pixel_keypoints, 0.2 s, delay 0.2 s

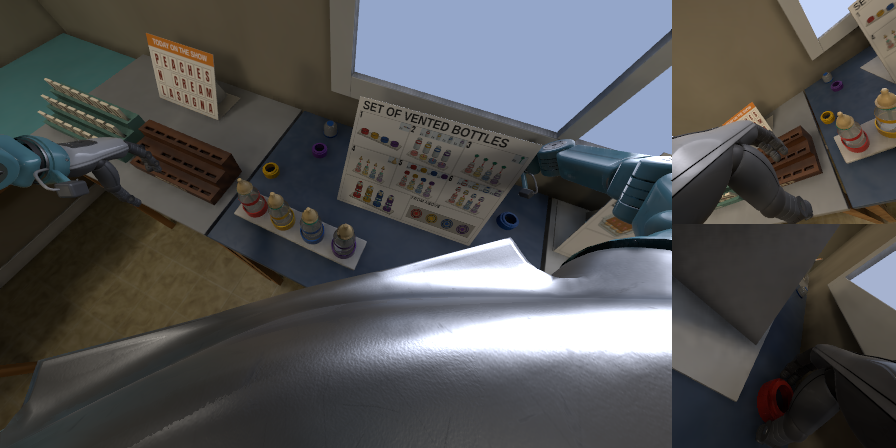R 461 -152 759, 12 26 96, -79 -56 25, 68, tips 15 5 125, 21 88 126, 4 89 125. L -394 -84 470, 0 42 91, -10 90 -42, 68, tips 15 -5 125, 22 -88 126, 4 -88 125. Base. Camera 645, 0 -42 -91

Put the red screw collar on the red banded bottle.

R657401500648439502626421499t500503500i500496500m501495500 L251371500297467497318410503t500500500i500500500m500499500 B500500500
